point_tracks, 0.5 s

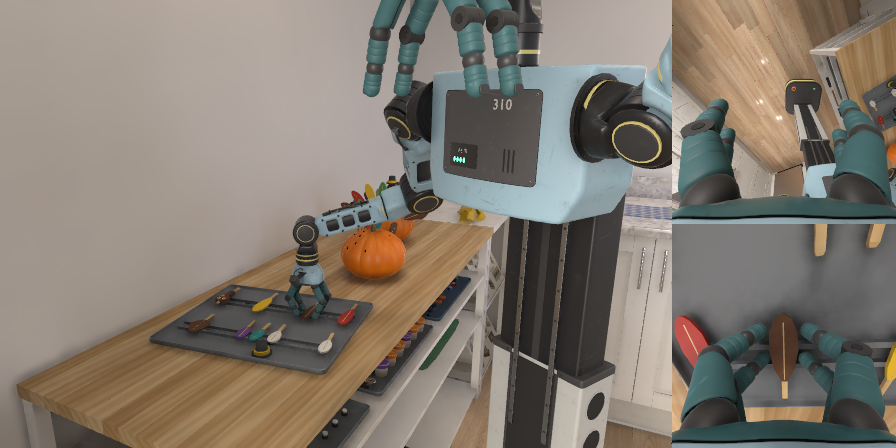R -72 229 1365, 1 97 25, -93 -8 35, 34, tips 19 -25 131, 19 25 131, -19 25 131, -19 -25 131. L 84 -123 441, 1 97 25, -53 -21 82, 112, tips 19 66 131, 19 -66 131, -19 -66 131, -19 66 131. Base. Camera 587, -1 -97 -25
0: (306.5, 266.6, 1.335)
1: (317.1, 310.8, 1.356)
2: (298.4, 308.0, 1.375)
3: (0.019, -0.025, 0.131)
4: (0.019, 0.025, 0.131)
5: (-0.019, 0.025, 0.131)
6: (-0.019, -0.025, 0.131)
10: (439.0, -76.1, 0.410)
11: (386.7, 81.4, 0.495)
12: (493.6, 78.0, 0.386)
13: (0.019, 0.066, 0.131)
14: (0.019, -0.066, 0.131)
15: (-0.019, -0.066, 0.131)
16: (-0.019, 0.066, 0.131)
base: (0.000, 0.000, 0.000)

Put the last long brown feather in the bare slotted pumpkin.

0: (306.5, 268.1, 1.336)
1: (315.5, 312.0, 1.359)
2: (299.9, 309.7, 1.374)
3: (0.019, -0.020, 0.131)
4: (0.019, 0.020, 0.131)
5: (-0.019, 0.021, 0.131)
6: (-0.019, -0.020, 0.131)
10: (439.2, -76.1, 0.411)
11: (387.0, 81.4, 0.495)
12: (493.9, 77.9, 0.386)
